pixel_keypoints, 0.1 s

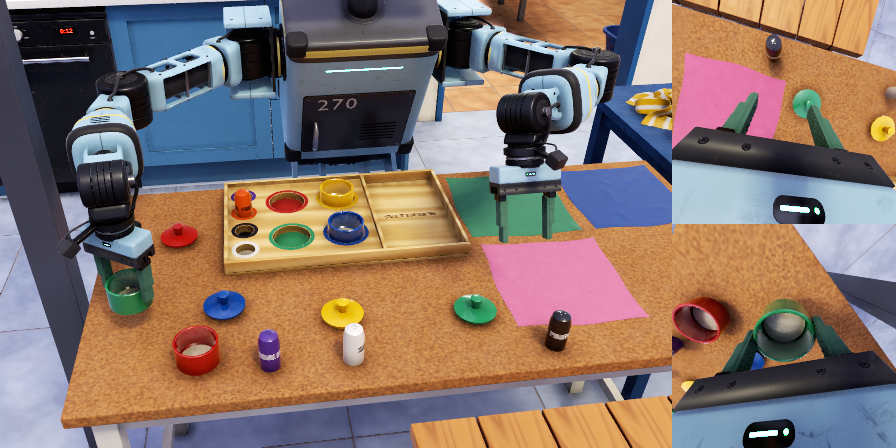R -360 109 1152, 0 83 57, -91 -24 35, 74. L 332 17 1167, 6 98 16, -99 8 -13, 69. Base. Camera 838, 0 -82 -57

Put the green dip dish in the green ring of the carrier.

R300483514332577516290560510 L686411500
